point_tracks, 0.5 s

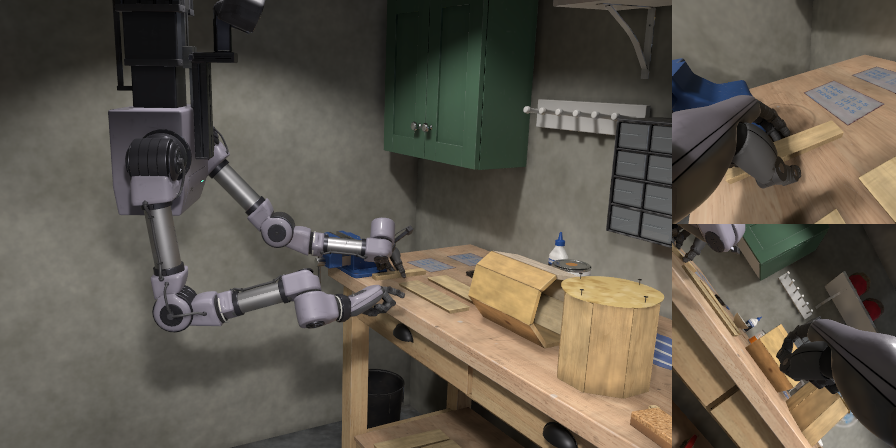R 139 226 1613, 77 57 29, 47 -81 36, 0, tips 33 78 94, 26 110 121, 5 41 64, -11 38 59, -27 36 54. L 205 154 2159, 44 83 35, 32 22 -92, 46, tips 15 -16 125, 23 -77 126, 5 -77 125, -11 -40 66, -27 -37 60. Base. Camera 1531, 1 -97 -22
0: (354.4, 289.1, 1.579)
1: (390.2, 319.3, 1.609)
2: (393.7, 312.3, 1.617)
3: (0.033, 0.078, 0.094)
4: (0.026, 0.110, 0.121)
5: (0.005, 0.041, 0.064)
6: (-0.011, 0.038, 0.059)
7: (-0.027, 0.036, 0.054)
10: (382.7, 240.1, 2.116)
11: (402.2, 273.1, 2.129)
12: (393.9, 267.3, 2.189)
13: (0.015, -0.016, 0.125)
14: (0.023, -0.077, 0.126)
15: (0.005, -0.077, 0.125)
16: (-0.011, -0.040, 0.066)
17: (-0.027, -0.037, 0.060)
base: (0.000, 0.000, 0.000)

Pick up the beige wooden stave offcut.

0: (354.4, 289.1, 1.579)
1: (390.2, 319.3, 1.609)
2: (393.8, 312.2, 1.616)
3: (0.033, 0.078, 0.095)
10: (380.6, 233.1, 2.091)
11: (399.2, 267.4, 2.101)
12: (390.8, 261.7, 2.162)
13: (0.015, -0.016, 0.124)
14: (0.024, -0.077, 0.126)
15: (0.005, -0.078, 0.125)
